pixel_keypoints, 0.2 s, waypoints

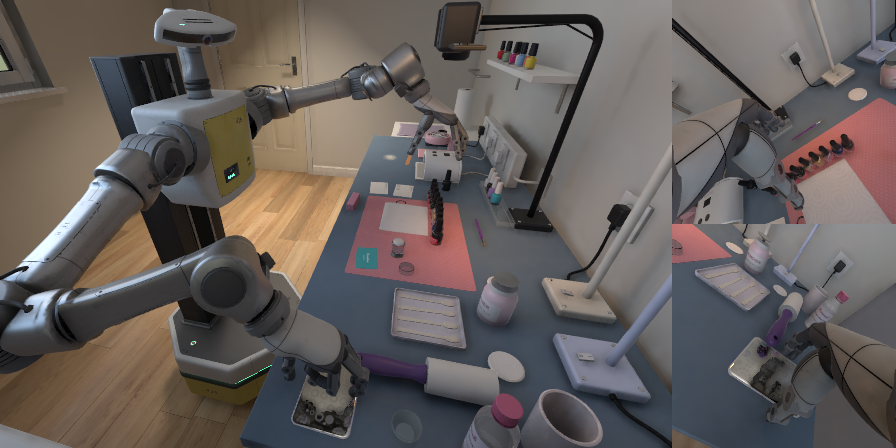R -22 241 477, 2 85 53, 97 10 -20, 86, tips 10 0 134, 25 102 136, 7 103 136, -10 43 72. L 262 -188 799, 1 85 53, -97 -12 20, 104, tips 9 10 133, 25 -112 135, 7 -113 135, -11 -113 131. Camera 486, -1 -85 -53

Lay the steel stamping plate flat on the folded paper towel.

R486656514459721511520741513t500500500i500501499m500499500r500500500 L605322499
